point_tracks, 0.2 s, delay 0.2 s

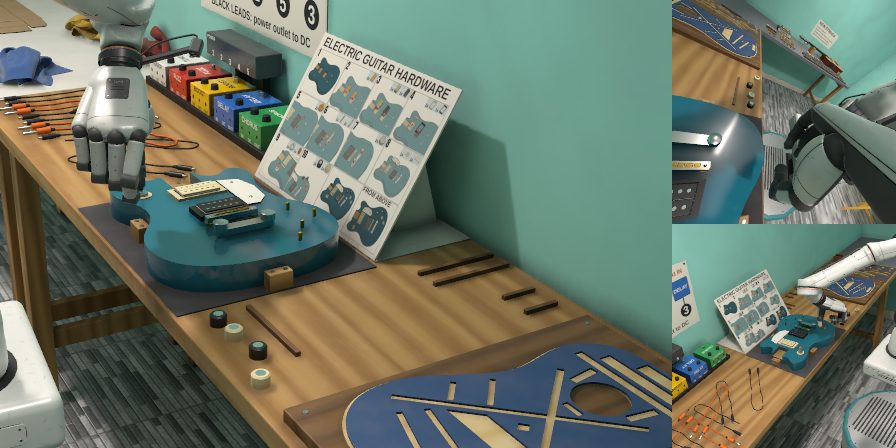R -304 -40 1557, -2 92 38, 6 38 -92, 17, tips 24 39 155, 24 94 156, 9 62 105, -14 57 93, -30 56 85. Base. Camera 1520, 2 -91 -41
0: (129.3, 120.0, 1.511)
1: (135.0, 192.1, 1.574)
2: (132.0, 201.1, 1.540)
3: (0.024, 0.039, 0.155)
4: (0.024, 0.094, 0.156)
5: (0.009, 0.062, 0.105)
6: (-0.014, 0.057, 0.093)
7: (-0.030, 0.056, 0.085)
base: (0.000, 0.000, 0.000)

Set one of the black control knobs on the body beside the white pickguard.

0: (151.0, 154.5, 1.417)
1: (157.5, 230.9, 1.477)
2: (150.5, 240.6, 1.443)
3: (0.024, 0.040, 0.155)
4: (0.024, 0.093, 0.157)
5: (0.009, 0.061, 0.105)
7: (-0.030, 0.055, 0.084)
